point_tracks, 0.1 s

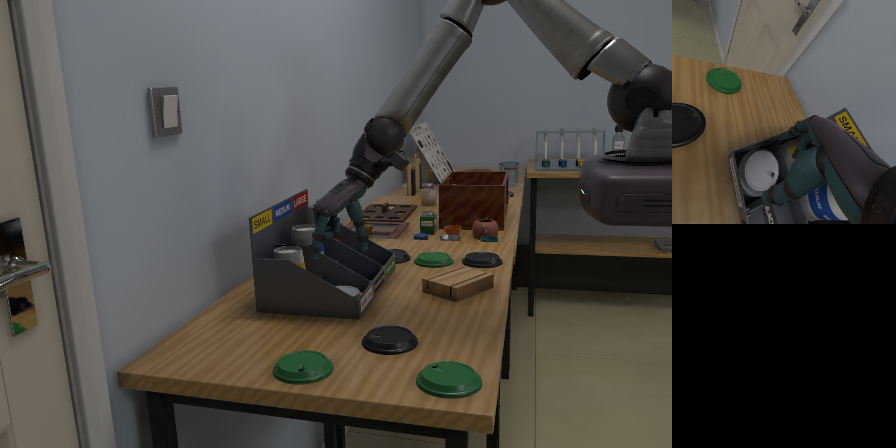R 6 50 1154, 5 97 23, -90 14 -41, 61, tips 15 -5 125, 15 98 125, 6 43 74, -10 40 66, -21 39 59. Base. Camera 427, -5 -97 -22
0: (335.3, 186.8, 1.126)
1: (357.1, 245.9, 1.170)
2: (318.9, 252.6, 1.137)
3: (0.015, -0.005, 0.125)
4: (0.015, 0.098, 0.125)
5: (0.006, 0.043, 0.074)
6: (-0.010, 0.040, 0.066)
7: (-0.021, 0.039, 0.059)
base: (0.000, 0.000, 0.000)

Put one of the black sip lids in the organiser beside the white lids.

0: (344.4, 181.8, 1.089)
1: (366.6, 242.9, 1.133)
2: (327.6, 249.9, 1.099)
6: (-0.010, 0.040, 0.065)
7: (-0.022, 0.039, 0.059)
